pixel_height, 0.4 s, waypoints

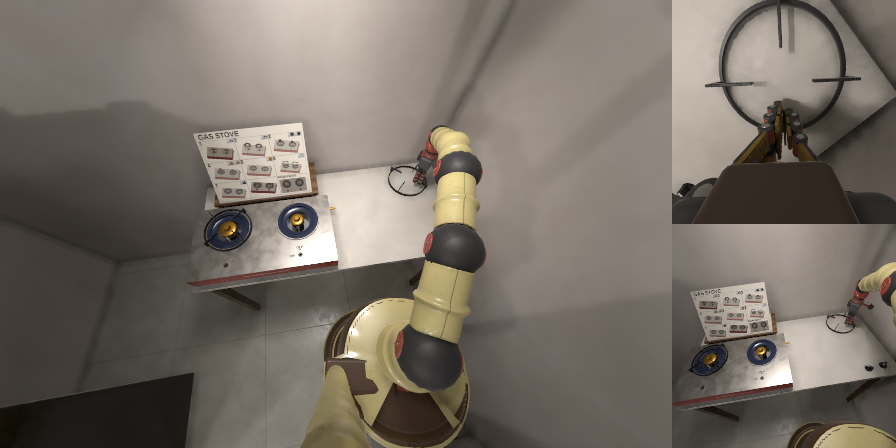R 424 909 754, 1 100 0, 60 -1 80, 3. Base. Camera 957, 0 88 48, 100 0 0

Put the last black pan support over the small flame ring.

R399184105500500500497 B500500500
